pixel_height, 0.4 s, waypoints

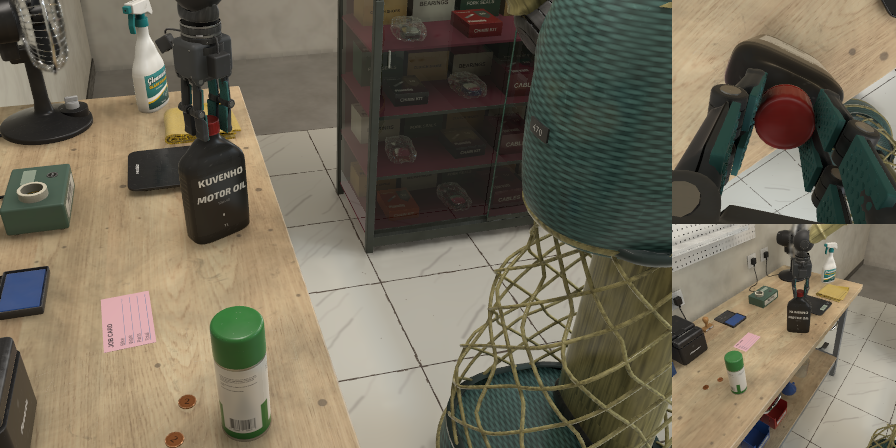R -213 494 1045, -3 100 0, 66 2 75, 37. Camera 716, 0 56 83, 100 -1 0

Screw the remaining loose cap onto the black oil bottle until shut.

R208130205500563498490
